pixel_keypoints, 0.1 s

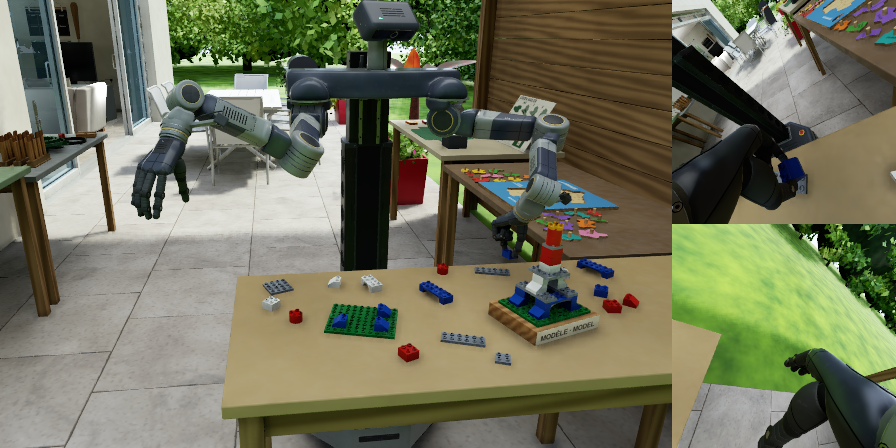R -349 -40 1112, -1 94 33, -29 31 -90, 96, tips 15 -12 123, 21 106 124, 4 106 125, -13 107 122, -28 104 102. L 488 74 1484, 0 94 34, 33 32 -89, 15, tips 15 -26 124, 15 -67 125, 7 -44 64, -10 -42 57, -21 -40 52. Base. Camera 632, 0 -94 -33

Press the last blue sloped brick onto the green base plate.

R329386500t500500500 L664477498662540503657536493t501486497i502514496m500499499r499499499l500499499 B500500500
